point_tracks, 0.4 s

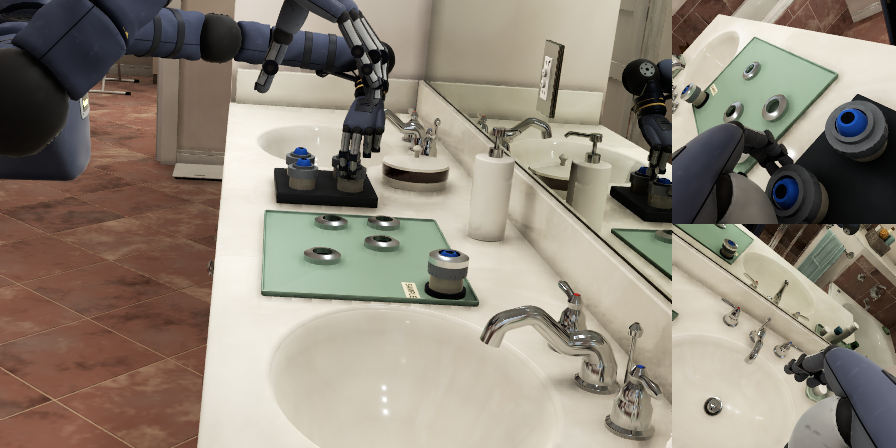R -19 -147 1026, -8 95 29, 100 8 2, 96, tips 15 -12 123, 21 106 124, 4 106 125, -13 107 122, -28 104 102. L 30 -107 1826, -8 95 29, 18 -27 95, 51, tips 16 -12 124, 24 -78 125, 6 -78 125, -10 -42 56, -22 -42 51. Base. Camera 497, 8 -95 -29
0: (326.2, -30.1, 0.991)
1: (263.1, 81.1, 1.025)
2: (371.3, 90.1, 1.027)
3: (0.015, -0.012, 0.123)
4: (0.021, 0.106, 0.124)
5: (0.004, 0.106, 0.125)
6: (-0.013, 0.107, 0.122)
7: (-0.028, 0.104, 0.102)
10: (356.1, 104.2, 1.791)
11: (353.6, 162.7, 1.859)
12: (347.5, 170.8, 1.792)
13: (0.016, -0.012, 0.124)
14: (0.024, -0.078, 0.125)
15: (0.006, -0.078, 0.125)
16: (-0.010, -0.042, 0.056)
17: (-0.022, -0.042, 0.051)
base: (0.000, 0.000, 0.000)

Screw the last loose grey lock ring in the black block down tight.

0: (325.9, -30.3, 0.991)
1: (262.8, 81.0, 1.025)
2: (371.1, 89.9, 1.027)
10: (356.4, 104.3, 1.791)
11: (342.8, 161.4, 1.861)
12: (358.9, 172.0, 1.792)
13: (0.016, -0.009, 0.124)
14: (0.024, -0.082, 0.125)
15: (0.006, -0.081, 0.126)
17: (-0.021, -0.041, 0.051)
